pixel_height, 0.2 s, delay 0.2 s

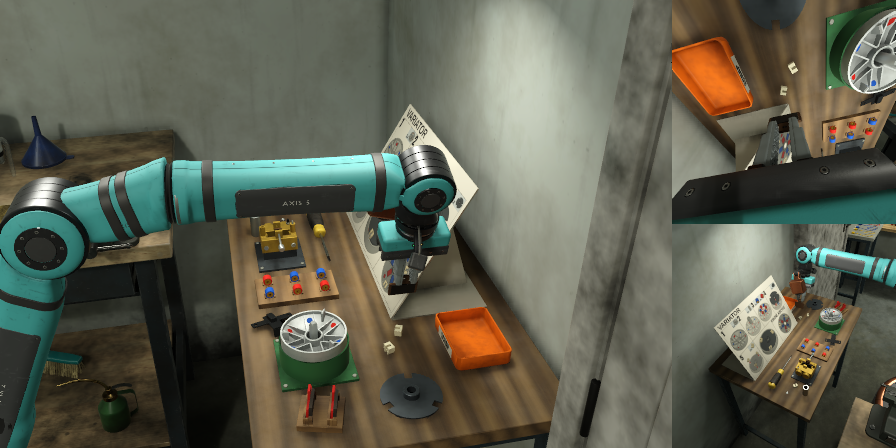R 108 689 985, -7 96 26, -98 -2 -19, 15. Camera 826, -1 51 86, 100 2 0

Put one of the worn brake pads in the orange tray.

R460294104563500510485
